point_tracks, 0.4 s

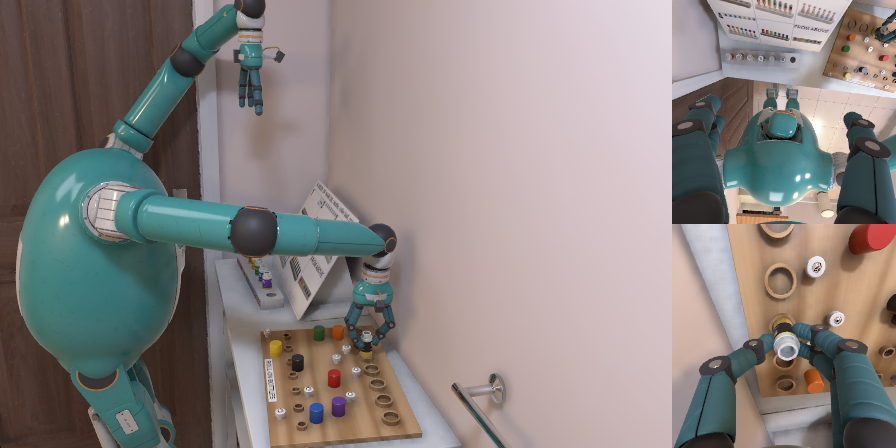R 70 256 1334, -9 95 31, -98 -3 -19, 17, tips 0 -18 145, 12 17 147, -12 16 146. L -207 -294 1485, -2 95 32, 33 31 -89, 126, tips 0 75 145, 12 -74 147, -12 -74 147. Base. Camera 723, 3 -95 -32
0: (372.6, 288.9, 1.297)
1: (374.7, 338.1, 1.338)
2: (358.5, 338.2, 1.331)
3: (0.000, -0.018, 0.145)
4: (0.012, 0.017, 0.147)
5: (-0.012, 0.016, 0.146)
10: (250.2, 53.9, 1.447)
11: (257.7, 108.2, 1.419)
12: (245.4, 100.6, 1.550)
13: (0.000, 0.075, 0.145)
14: (0.012, -0.074, 0.147)
15: (-0.012, -0.074, 0.147)
base: (0.000, 0.000, 0.000)

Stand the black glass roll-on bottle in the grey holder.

0: (372.5, 282.8, 1.294)
1: (371.4, 332.3, 1.333)
2: (361.7, 332.4, 1.329)
3: (0.000, -0.004, 0.140)
4: (0.012, 0.006, 0.143)
5: (-0.012, 0.005, 0.142)
10: (250.2, 53.9, 1.447)
11: (257.7, 108.2, 1.420)
12: (245.4, 100.6, 1.550)
